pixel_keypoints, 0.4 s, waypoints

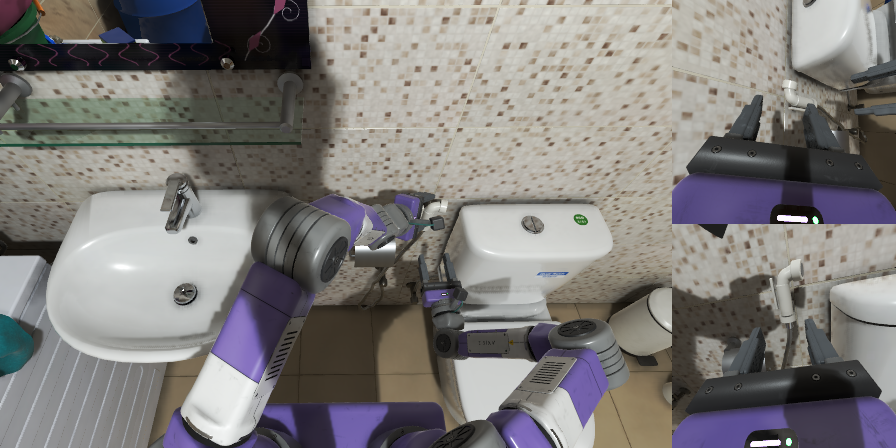R 263 96 997, -7 -85 52, 100 -6 3, 57. L 215 -35 896, 62 -19 77, -11 94 32, 57. Camera 1642, 0 -56 -83

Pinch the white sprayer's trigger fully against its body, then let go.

done
